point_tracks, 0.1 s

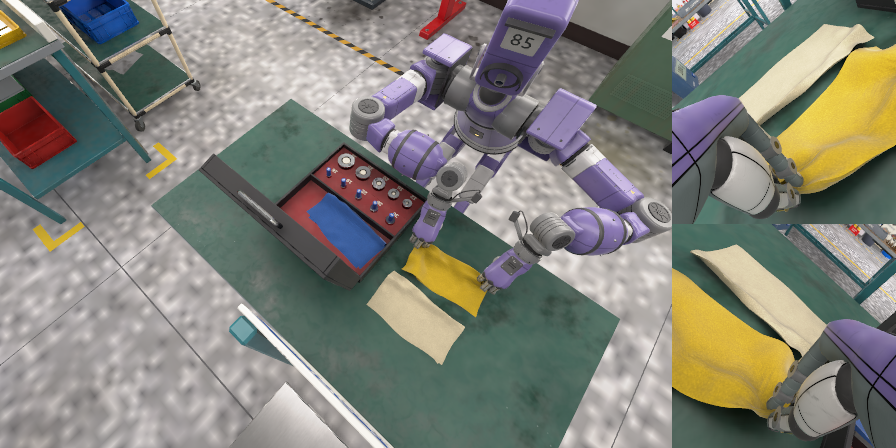R 259 54 951, 0 45 89, -49 78 -40, 0, tips 15 40 125, 22 52 126, 3 50 125, -12 47 121. L 413 156 898, 0 45 89, 76 -58 29, 0, tips 15 -39 125, 23 -51 126, 4 -50 125, -12 -47 122. Base. Camera 919, -1 -45 -89
0: (433.5, 222.8, 0.844)
1: (423.8, 238.6, 0.955)
2: (421.2, 244.0, 0.947)
3: (0.015, 0.040, 0.125)
4: (0.022, 0.052, 0.126)
5: (0.003, 0.050, 0.125)
6: (-0.012, 0.047, 0.121)
10: (502.9, 264.2, 0.791)
11: (485.2, 276.5, 0.901)
12: (480.7, 281.0, 0.895)
13: (0.015, -0.039, 0.125)
14: (0.023, -0.051, 0.126)
15: (0.004, -0.050, 0.125)
16: (-0.012, -0.047, 0.122)
base: (0.000, 0.000, 0.000)

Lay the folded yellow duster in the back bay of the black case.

0: (434.6, 220.9, 0.834)
1: (424.7, 236.7, 0.946)
2: (422.0, 242.2, 0.938)
3: (0.017, 0.059, 0.117)
4: (0.020, 0.040, 0.122)
5: (0.004, 0.046, 0.123)
6: (-0.012, 0.048, 0.121)
10: (504.7, 263.4, 0.780)
11: (486.5, 275.9, 0.890)
12: (481.9, 280.5, 0.885)
13: (0.017, -0.059, 0.117)
14: (0.020, -0.039, 0.121)
15: (0.004, -0.047, 0.124)
